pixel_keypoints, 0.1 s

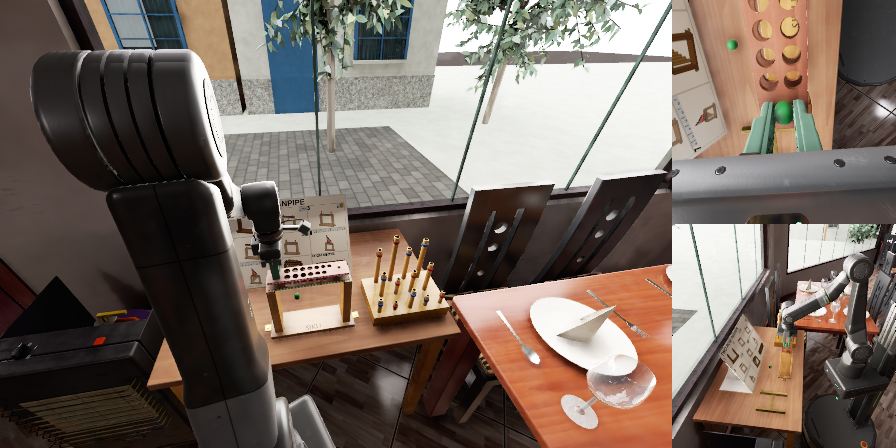R -161 128 714, 0 81 59, 18 58 -80, 18. Base. Camera 766, 0 -81 -58

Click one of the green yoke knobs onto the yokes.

R433518503440567493440575512 B500500500
